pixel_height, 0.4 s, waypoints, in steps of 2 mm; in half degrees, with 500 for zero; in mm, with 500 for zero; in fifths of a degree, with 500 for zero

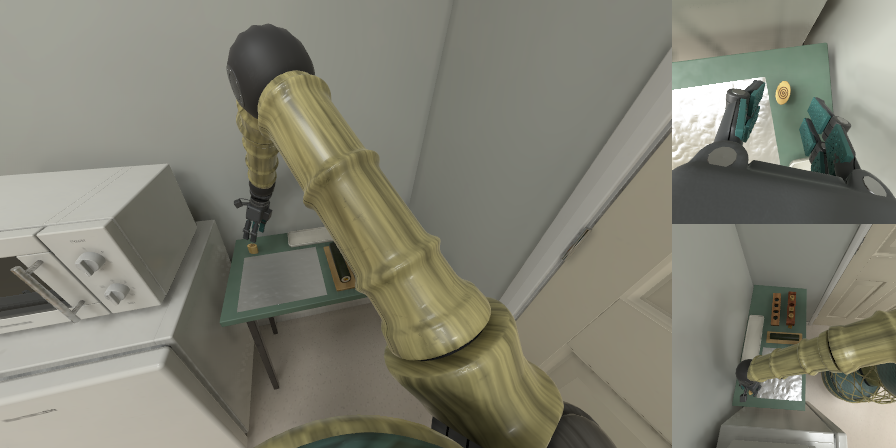R -327 545 713, -34 94 6, 19 1 98, 57. Head -31 35. Camera 1376, 0 58 82, 100 0 0

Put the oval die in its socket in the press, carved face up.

R249234408501495501500 E501500
